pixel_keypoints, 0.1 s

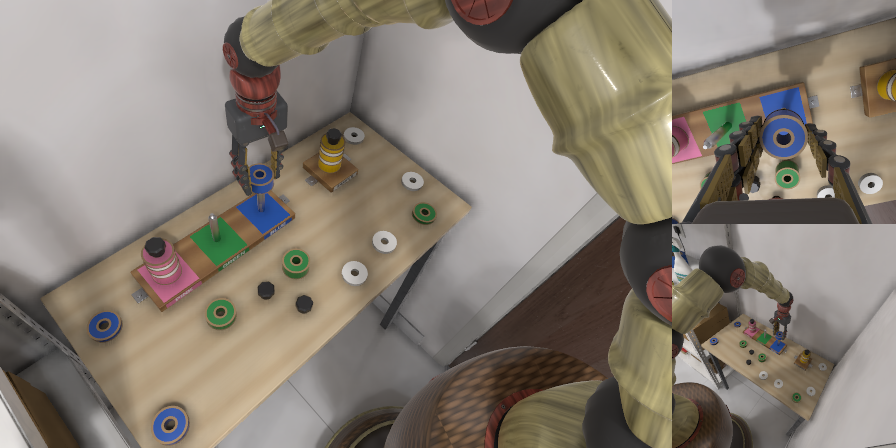R -147 -95 841, -11 56 82, 84 -39 38, 53. Base. Camera 793, 12 -55 -82

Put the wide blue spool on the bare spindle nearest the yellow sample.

R421364513409439515437423509 B500500500
